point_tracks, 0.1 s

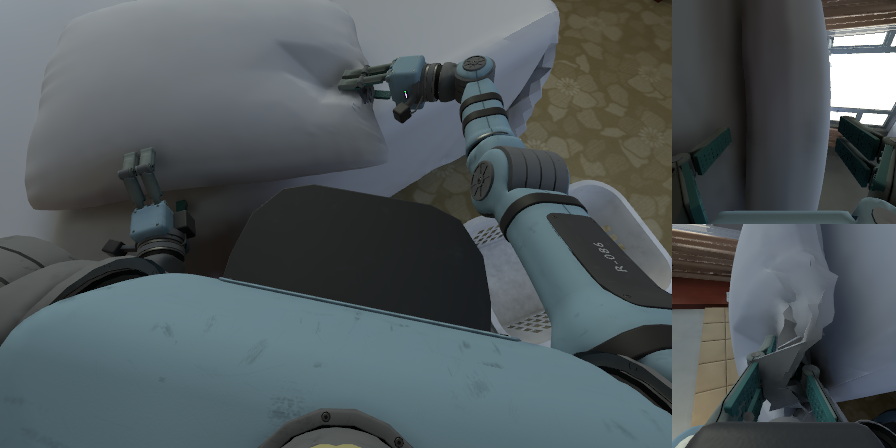R 32 -281 619, -87 -17 46, 35 44 83, 19. L -313 -80 547, -30 -78 54, -8 -55 -83, 120. Head 11 69. Camera 1117, 0 -36 -93
0: (408.6, 83.0, 0.564)
1: (347.9, 77.5, 0.603)
2: (353.7, 93.1, 0.635)
10: (161.1, 231.9, 0.482)
11: (137.8, 149.8, 0.489)
12: (181.7, 202.2, 0.605)
head: (0.197, 1.200)

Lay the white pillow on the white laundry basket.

0: (428.3, 73.1, 0.559)
1: (369.0, 68.9, 0.611)
2: (373.3, 80.9, 0.635)
10: (146.4, 244.7, 0.478)
11: (111.3, 165.3, 0.482)
12: (160.7, 215.1, 0.599)
